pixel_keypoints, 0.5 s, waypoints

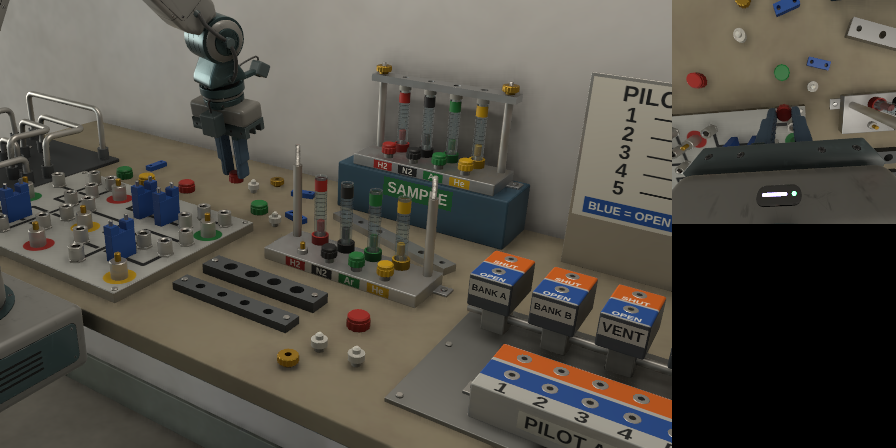R -167 -93 1240, 7 84 53, 84 24 -49, 21. Base. Camera 1369, 3 -92 -40

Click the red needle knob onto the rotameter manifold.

R410336410416443410426447418 B500500500
